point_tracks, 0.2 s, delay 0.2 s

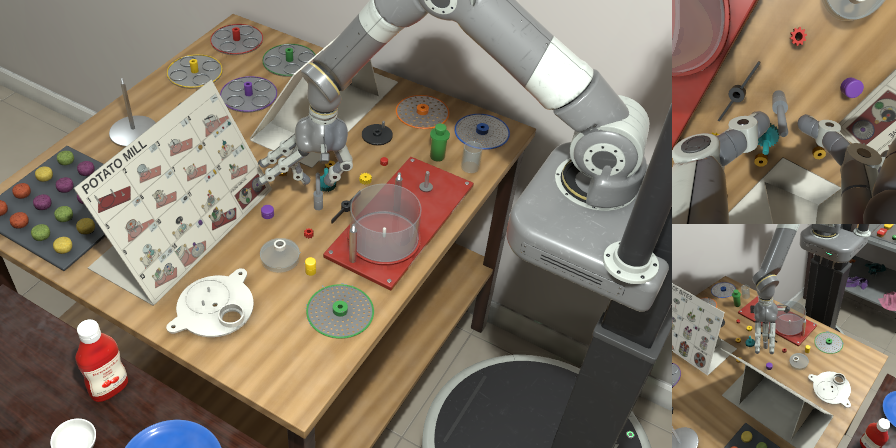R -42 -106 1873, -8 69 72, -100 -3 -8, 30, tips 0 -28 176, 30 125 157, 0 26 178, -30 122 159. Camera 1373, 0 -69 -72
0: (320.1, 135.3, 1.787)
1: (327.5, 176.4, 1.875)
2: (305.4, 175.5, 1.871)
3: (0.000, -0.028, 0.176)
4: (0.030, 0.125, 0.157)
5: (0.000, 0.026, 0.178)
6: (-0.030, 0.122, 0.159)

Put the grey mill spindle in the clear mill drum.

0: (320.1, 135.3, 1.787)
1: (324.6, 176.2, 1.875)
2: (308.2, 175.6, 1.872)
3: (0.000, -0.022, 0.176)
5: (0.000, 0.017, 0.178)
6: (-0.030, 0.125, 0.157)
